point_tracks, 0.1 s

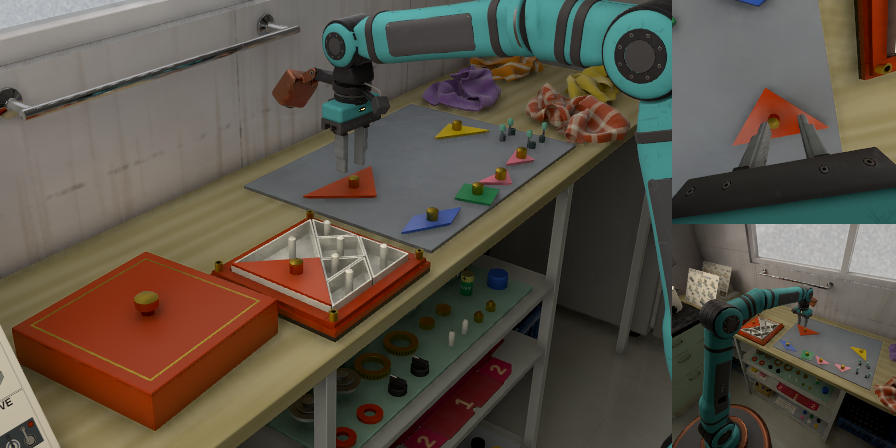R 27 -114 1591, -1 89 45, -67 33 -66, 38. Base. Camera 1507, 1 -89 -46
0: (350.9, 97.9, 1.537)
1: (360.3, 156.2, 1.610)
2: (339.4, 165.2, 1.572)
base: (0.000, 0.000, 0.000)

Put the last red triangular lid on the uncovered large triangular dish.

0: (354.1, 101.6, 1.563)
1: (362.7, 158.5, 1.637)
2: (343.1, 167.8, 1.597)
